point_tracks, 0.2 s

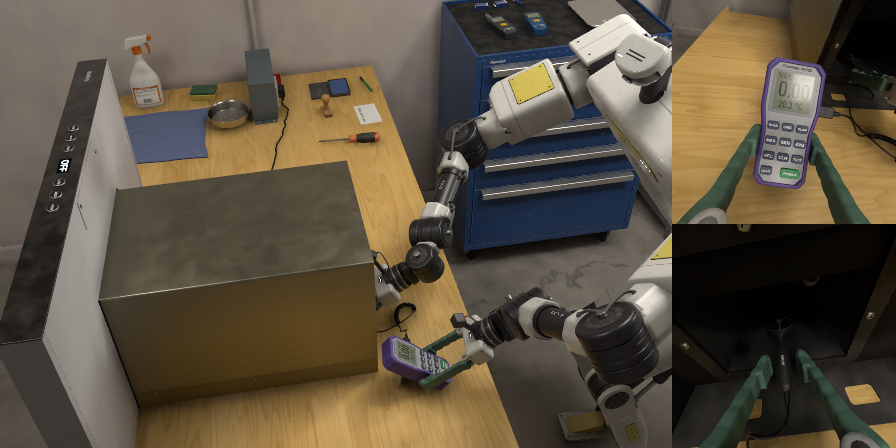R 1 215 1789, -83 49 25, -14 -62 77, 37. L 202 322 1637, -73 53 44, 0 -63 77, 66. Camera 1338, -6 -77 -63
0: (377.4, 288.1, 1.760)
1: (337.3, 319.8, 1.767)
2: (334.0, 302.9, 1.812)
10: (468.8, 343.0, 1.584)
11: (423.7, 352.7, 1.670)
12: (427.2, 383.2, 1.603)

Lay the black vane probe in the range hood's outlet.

0: (377.6, 288.1, 1.759)
1: (337.8, 321.8, 1.762)
2: (333.8, 300.9, 1.816)
10: (468.7, 343.0, 1.584)
11: (423.8, 354.0, 1.667)
12: (427.0, 381.9, 1.606)
